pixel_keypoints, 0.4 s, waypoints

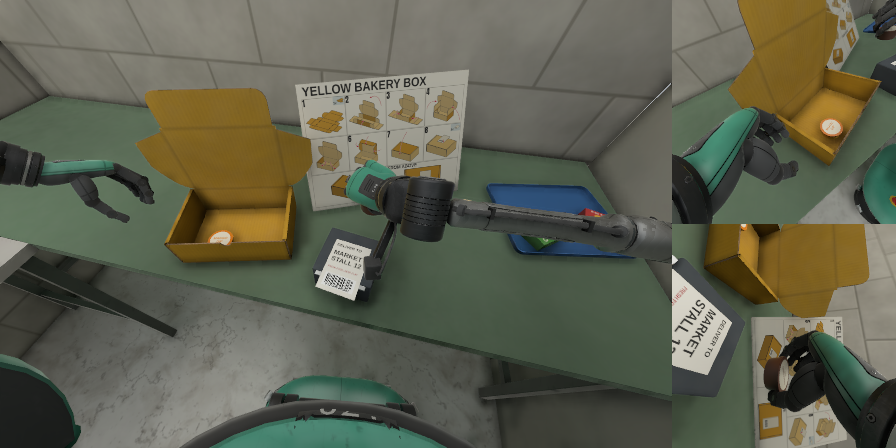R 75 -50 502, 32 4 95, -81 -51 30, 50, tips 15 12 124, 21 77 125, 4 76 126, -12 70 122, -27 90 109. L -416 -35 505, 37 71 60, -47 70 -54, 40, tips 15 -19 124, 21 -74 125, 4 -74 125, -13 -75 121, -28 -77 110. Base. Head 4 46. Camera 504, -1 -61 -79

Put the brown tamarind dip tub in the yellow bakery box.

R458451492491469513467456492t500512499i500494499m500495499r500500500l500500500 L242398500t500501500r500499500l499500500 E499500
